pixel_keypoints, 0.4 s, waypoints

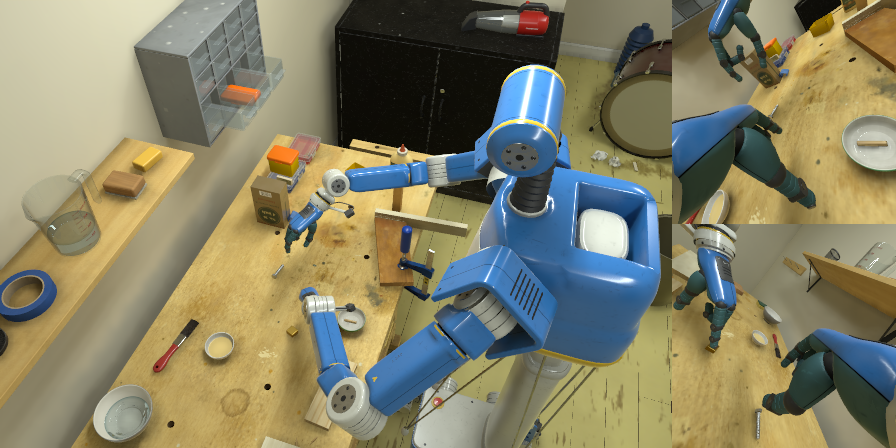R -115 66 1634, -22 78 59, -76 24 -60, 32, tips 15 14 124, 15 79 125, 6 44 74. L -63 256 1576, 4 63 78, 42 70 -58, 68, tips 15 10 124, 15 -103 125, 7 -43 74. Base. Camera 1436, -2 -66 -75

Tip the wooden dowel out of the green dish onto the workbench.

R468484500t500500500i500500500m500500500 L517580528509640508495607510t500500500i500500500m500500500 B500500500
